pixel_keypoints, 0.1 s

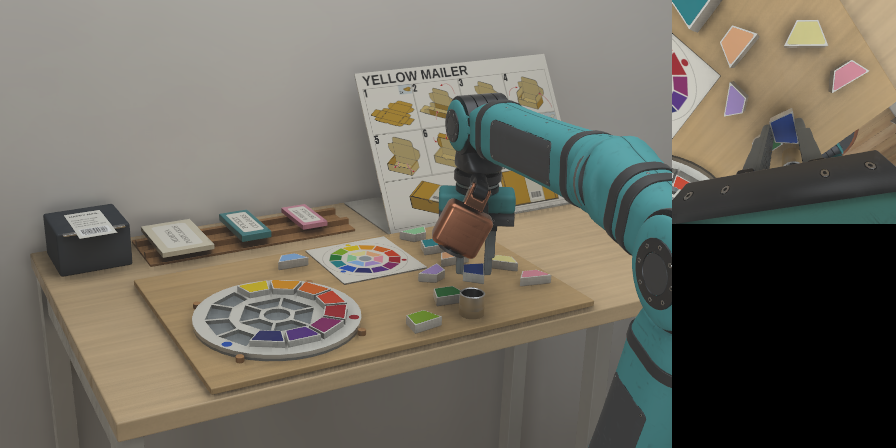R 210 63 1542, 1 93 36, 99 3 -10, 31. Camera 667, 0 -93 -36

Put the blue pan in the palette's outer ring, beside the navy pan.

R600449477591560479603564477
